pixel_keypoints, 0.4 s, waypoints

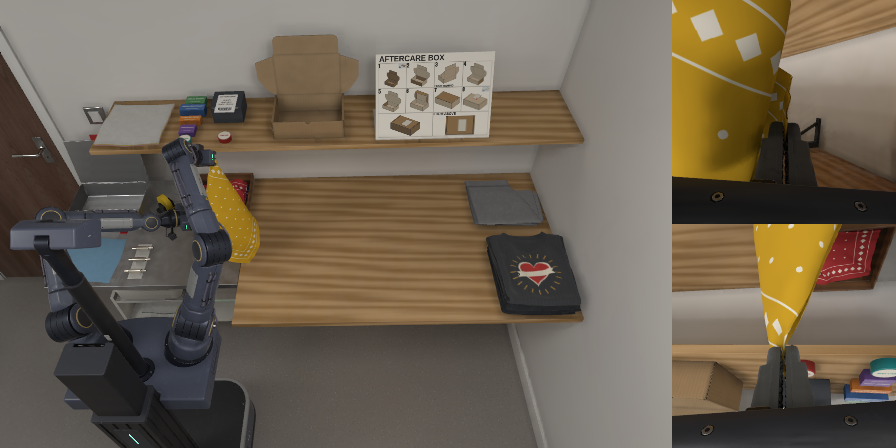R -426 -206 1672, 18 3 98, -98 4 18, 2. L -486 -42 1909, 87 -14 47, -44 -67 60, 2. Base. Camera 2449, -3 -66 -75

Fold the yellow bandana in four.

R359400499376408500373408499 L342488498373481497373483501
